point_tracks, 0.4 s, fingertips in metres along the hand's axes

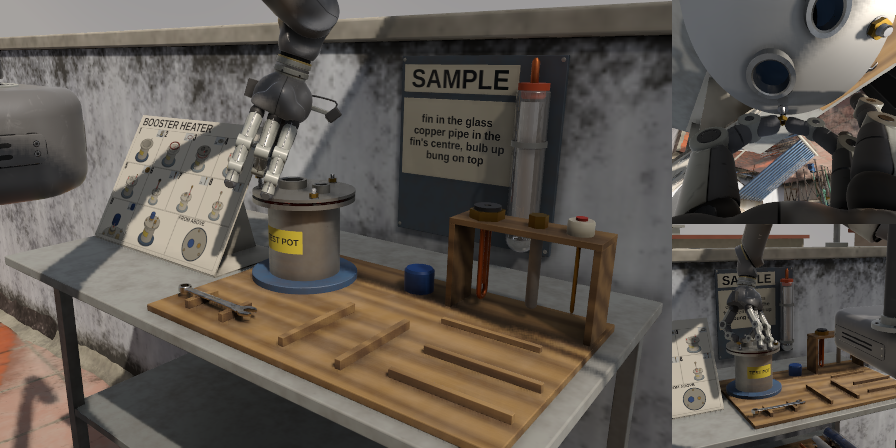R -132 -87 1055, -31 92 23, -5 23 -97, 5, tips 0 -17 158, 30 95 176, 0 12 160, -30 95 176. Base. Camera 385, 0 -97 -26
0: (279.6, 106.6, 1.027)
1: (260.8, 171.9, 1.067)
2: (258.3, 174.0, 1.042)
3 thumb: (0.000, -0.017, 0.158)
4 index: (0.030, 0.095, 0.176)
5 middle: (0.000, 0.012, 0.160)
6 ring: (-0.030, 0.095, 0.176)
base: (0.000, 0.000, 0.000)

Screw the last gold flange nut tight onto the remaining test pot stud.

0: (280.2, 111.0, 1.029)
1: (261.2, 176.2, 1.067)
2: (259.3, 177.9, 1.047)
3 thumb: (0.000, -0.009, 0.154)
5 middle: (0.000, 0.000, 0.154)
